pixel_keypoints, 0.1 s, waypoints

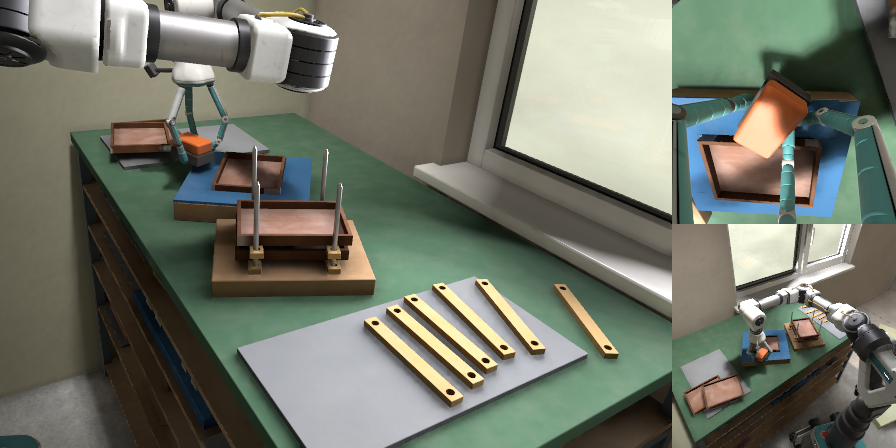R -287 -150 1201, -2 91 40, 48 -35 81, 36, tips 0 -45 198, 6 12 194, -8 11 195. Base. Camera 1290, 8 -89 -44

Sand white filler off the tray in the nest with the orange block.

R359318495358407500370399491t500540490i502476496m498479497 B500500500
